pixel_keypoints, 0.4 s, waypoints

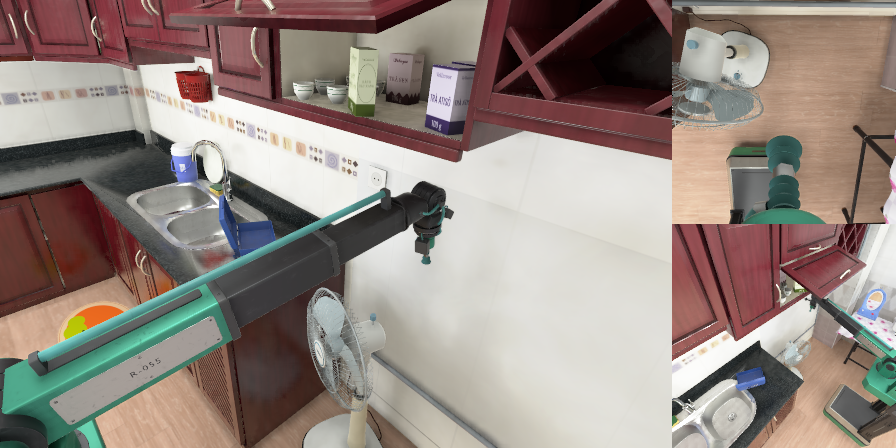R 238 99 999, 11 83 54, 84 21 -50, 40. Camera 1705, 3 -88 -47

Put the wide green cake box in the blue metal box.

R559470473561522481582518488
